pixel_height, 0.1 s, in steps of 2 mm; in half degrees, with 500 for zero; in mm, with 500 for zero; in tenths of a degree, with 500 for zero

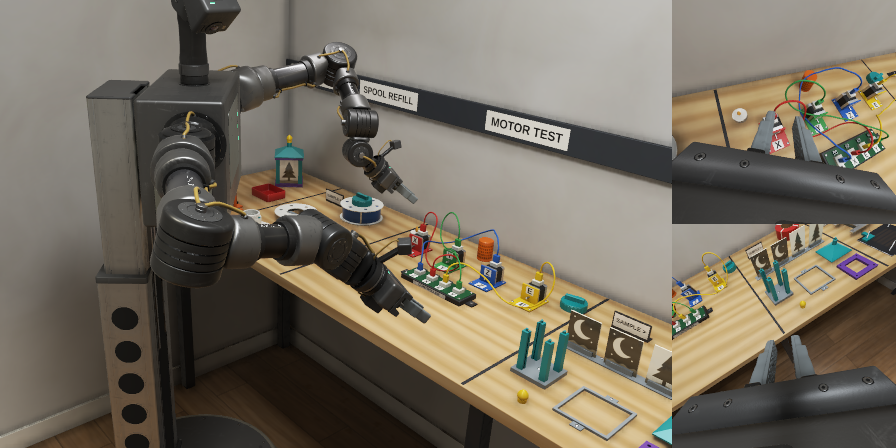R 176 621 1091, 73 64 23, 30 0 -95, 22. L 234 646 1783, 76 64 13, 17 0 -99, 26. Base. Camera 1615, 1 38 92, 100 -3 0

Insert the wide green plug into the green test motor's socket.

R418311497500500500500 L397186490500518501500 B500500500
